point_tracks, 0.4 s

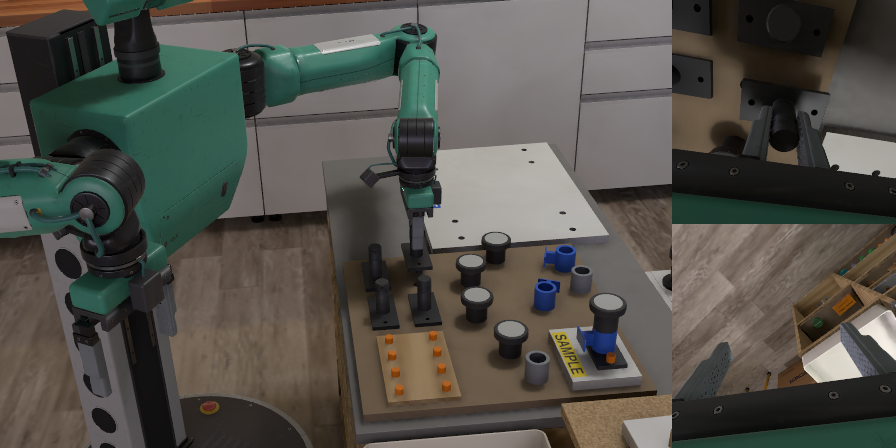R -229 148 1027, 5 87 48, 46 -45 77, 110. L 153 28 1711, 4 88 48, -7 -47 88, 24. Base. Camera 942, -5 -87 -48
0: (117.0, 263.2, 0.969)
1: (97.1, 386.3, 0.977)
2: (168.8, 322.2, 1.077)
10: (415.4, 180.9, 1.654)
11: (413.6, 232.0, 1.730)
12: (416.9, 243.3, 1.692)
base: (0.000, 0.000, 0.000)

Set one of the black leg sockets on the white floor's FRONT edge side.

0: (116.8, 261.6, 0.970)
1: (97.0, 384.6, 0.978)
2: (168.7, 320.8, 1.078)
10: (423.4, 150.6, 1.721)
11: (421.7, 202.5, 1.793)
12: (424.1, 210.1, 1.763)
